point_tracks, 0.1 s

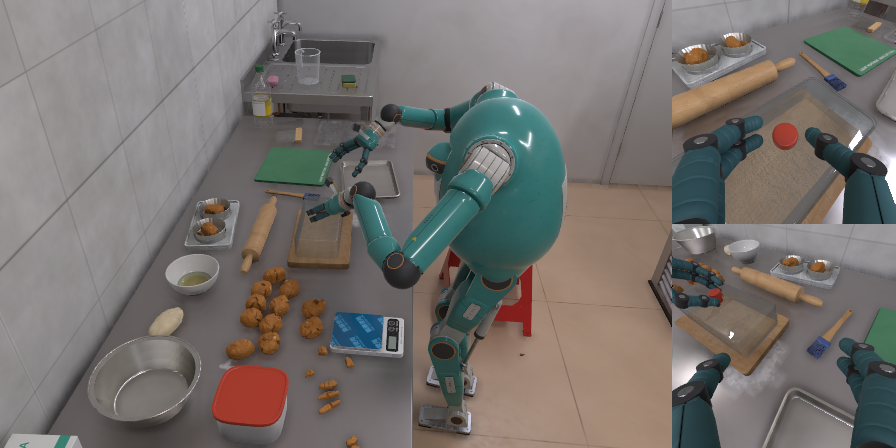R 31 -204 1941, -67 74 1, -51 -48 71, 120, tips 0 -69 146, 12 68 147, -12 68 147. L -49 -40 1772, -53 19 83, 73 -39 56, 46, tips 0 32 145, 12 -31 147, -12 -31 147. Base. Camera 1078, -1 -83 -56
0: (367.5, 138.0, 1.940)
1: (354.8, 172.2, 1.891)
2: (333.7, 155.9, 1.991)
3: (0.000, -0.069, 0.146)
4: (0.012, 0.068, 0.147)
5: (-0.012, 0.068, 0.147)
10: (340.0, 201.9, 1.673)
11: (327.1, 206.2, 1.791)
12: (311.4, 214.1, 1.754)
13: (0.000, 0.032, 0.145)
14: (0.012, -0.031, 0.147)
15: (-0.012, -0.031, 0.147)
base: (0.000, 0.000, 0.000)

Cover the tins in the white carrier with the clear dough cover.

0: (367.4, 138.1, 1.940)
1: (354.7, 172.3, 1.892)
2: (333.6, 156.1, 1.991)
5: (-0.012, 0.067, 0.147)
10: (339.9, 202.5, 1.675)
11: (326.6, 207.2, 1.791)
12: (312.0, 214.7, 1.757)
13: (0.000, 0.028, 0.145)
14: (0.012, -0.027, 0.147)
15: (-0.012, -0.027, 0.147)
